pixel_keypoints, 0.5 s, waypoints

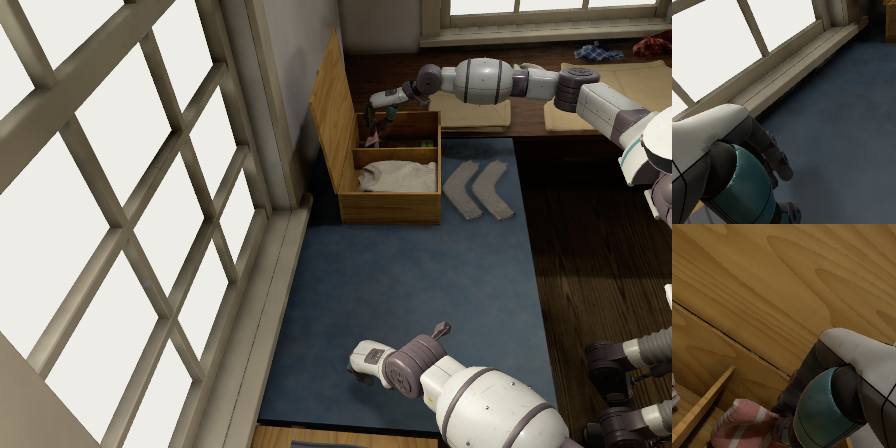R 130 -330 1883, -26 69 68, -96 -26 -11, 0, tips 20 43 153, 28 62 154, 6 58 153. L 97 326 1151, 20 62 76, 84 30 -46, 27, tips 21 -35 153, 30 -82 154, 6 -82 154. Base. Camera 1156, -11 -73 -67

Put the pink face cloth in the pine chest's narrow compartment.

R554321505553365505548365506t504527490i501482493m501494497 L536692500t500500501i500500500m500500500 B500500500
